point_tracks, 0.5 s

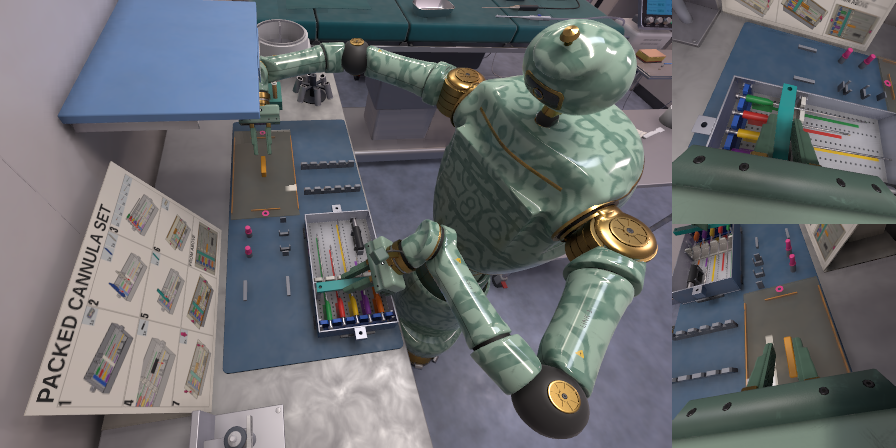R -209 -209 904, 5 98 19, -98 9 -17, 26. L 28 130 706, -76 45 47, -15 -82 55, 21. Base. Camera 727, 9 -57 -82
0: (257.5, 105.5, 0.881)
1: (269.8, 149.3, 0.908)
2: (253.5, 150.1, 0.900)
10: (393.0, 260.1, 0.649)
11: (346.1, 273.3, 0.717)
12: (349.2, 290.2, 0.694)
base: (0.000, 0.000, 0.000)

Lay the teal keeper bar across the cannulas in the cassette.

0: (257.5, 105.5, 0.882)
1: (269.8, 149.3, 0.908)
2: (253.5, 150.1, 0.900)
10: (390.8, 261.2, 0.658)
11: (345.8, 279.0, 0.720)
12: (347.4, 287.2, 0.709)
